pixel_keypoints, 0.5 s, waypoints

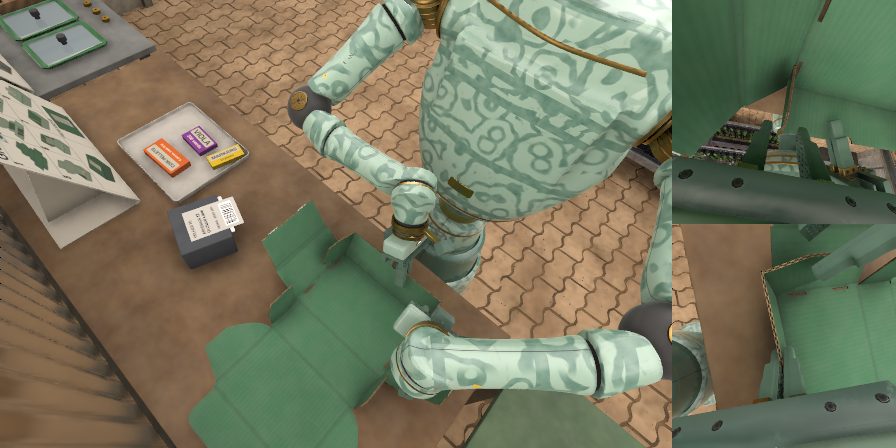R 139 118 782, -1 84 54, -62 42 -67, 3. L 182 178 696, 30 -4 95, -78 -59 22, 30. Base. Camera 773, 7 -51 -85

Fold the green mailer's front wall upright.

R563524473564582487560589495 L575681453572637464594682454 B500500500
